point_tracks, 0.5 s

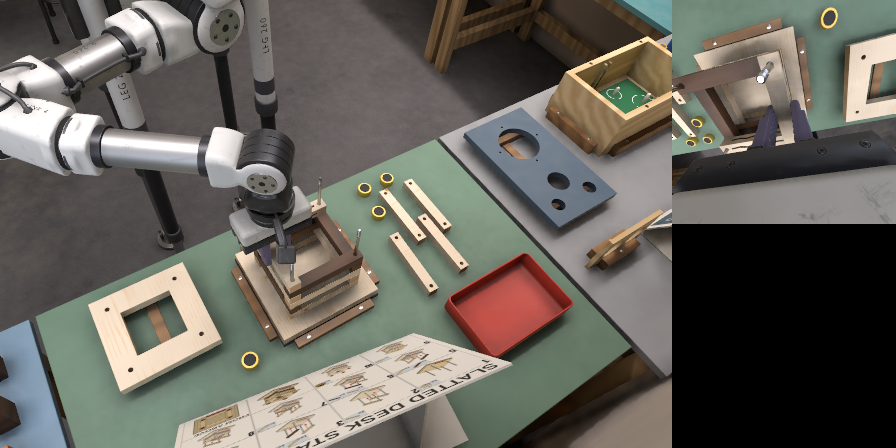R -99 47 801, -6 56 83, -85 41 -33, 20. Base. Camera 841, 6 -56 -83
0: (269.9, 209.2, 0.701)
1: (284.8, 246.9, 0.807)
2: (262.8, 257.4, 0.794)
base: (0.000, 0.000, 0.000)

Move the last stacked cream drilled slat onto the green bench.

0: (269.4, 202.2, 0.688)
1: (279.2, 244.1, 0.790)
2: (267.8, 249.5, 0.784)
